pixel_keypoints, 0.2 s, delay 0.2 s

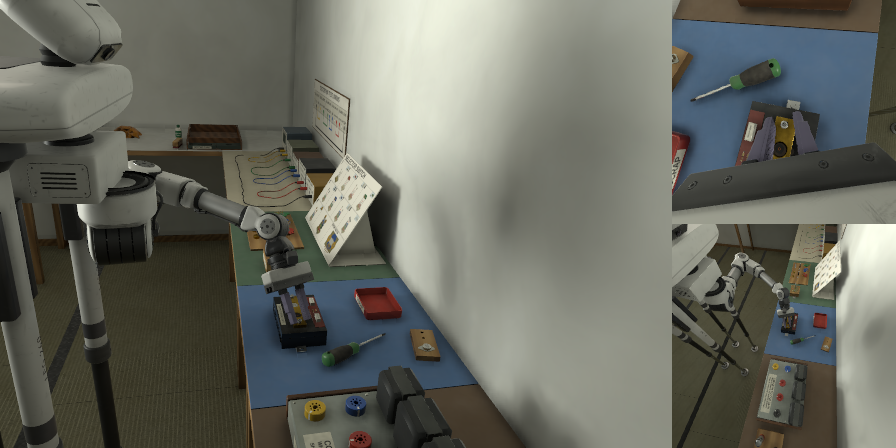R -86 219 1181, 30 95 -12, -80 18 -58, 26. Base. Camera 709, 7 -93 -37

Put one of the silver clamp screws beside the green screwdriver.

R449564499467635492460639505 B500500500
